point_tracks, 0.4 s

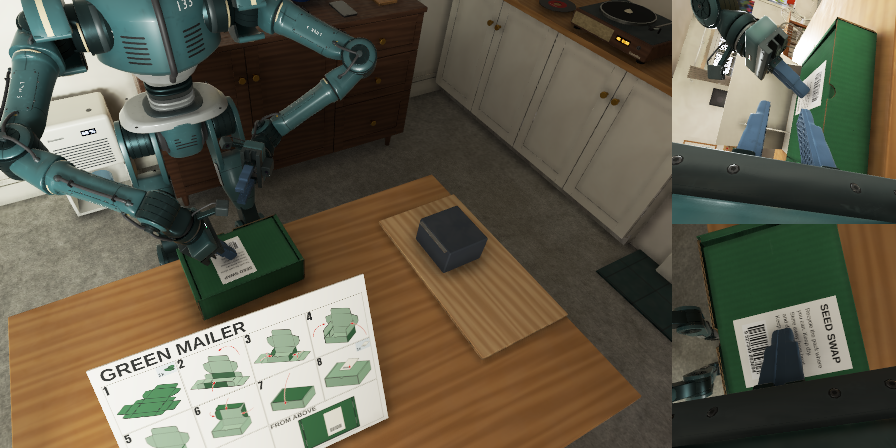R -230 63 986, 43 42 80, 48 65 -59, 0. L -216 -71 1045, -18 77 -61, -8 61 79, 30. Base. Camera 1688, 4 -67 -74
0: (191.0, 229.8, 0.890)
1: (227.1, 249.0, 0.992)
2: (230.2, 255.4, 0.980)
10: (255.9, 156.7, 1.118)
11: (241.8, 199.4, 1.064)
12: (239.9, 184.8, 1.025)
base: (0.000, 0.000, 0.000)

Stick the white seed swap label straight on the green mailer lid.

0: (185.4, 216.1, 0.905)
1: (221.5, 236.5, 1.007)
2: (224.5, 242.6, 0.996)
10: (273.3, 146.0, 1.120)
11: (260.1, 188.0, 1.066)
12: (258.9, 173.1, 1.027)
